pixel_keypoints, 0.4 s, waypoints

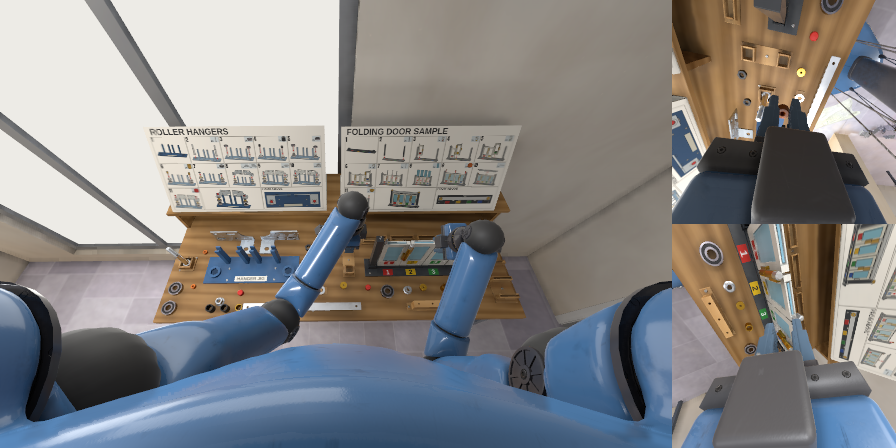R 317 63 742, 0 16 99, -1 -99 16, 24. L 42 72 787, 0 52 85, 1 85 -52, 17. Base. Head 0 58. Camera 956, 0 -53 -85

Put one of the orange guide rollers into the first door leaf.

L562481478554516486554508475 B500500500
